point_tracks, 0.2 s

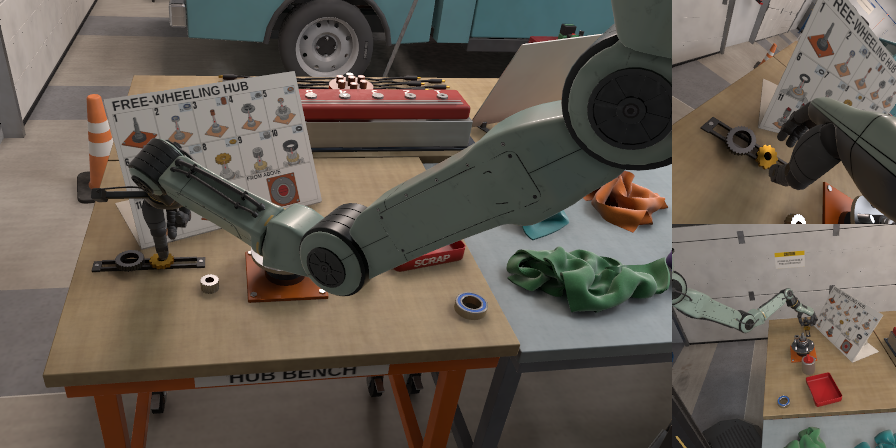R -326 32 1190, -7 82 56, -14 -57 81, 43, tips 20 26 148, 30 88 150, 8 88 150, -13 48 79. Camera 774, 7 -83 -56
0: (158.1, 185.7, 1.123)
1: (162.0, 249.8, 1.165)
2: (164.9, 230.3, 1.216)
3: (0.020, 0.026, 0.148)
4: (0.030, 0.088, 0.150)
5: (0.008, 0.088, 0.150)
6: (-0.013, 0.048, 0.079)

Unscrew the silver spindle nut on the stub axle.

0: (172.5, 169.8, 1.103)
1: (175.6, 235.9, 1.144)
2: (179.7, 216.3, 1.197)
3: (0.020, 0.025, 0.149)
4: (0.031, 0.089, 0.150)
5: (0.008, 0.089, 0.150)
